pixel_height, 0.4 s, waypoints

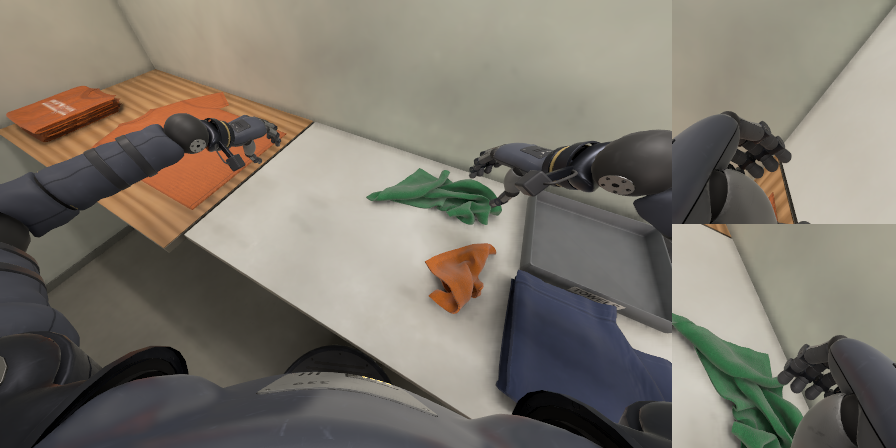R 318 342 342, 4 98 20, -24 -19 95, 60, tips 14 9 124, 21 84 125, 4 85 125, -13 85 121, -28 87 109. L -194 393 537, 8 91 42, -65 36 -67, 55, tips 15 -12 124, 21 -81 125, 4 -82 125, -13 -82 121, -27 -84 110. Base. Head 6 54. Camera 564, 0 81 58, 100 0 0

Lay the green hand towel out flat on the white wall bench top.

R473180204498504501498t501504500i500499500m500499500r500498500l500498500 L266150171500500500501t500500500i500500500m500500500r500500500l500500500 B500500500
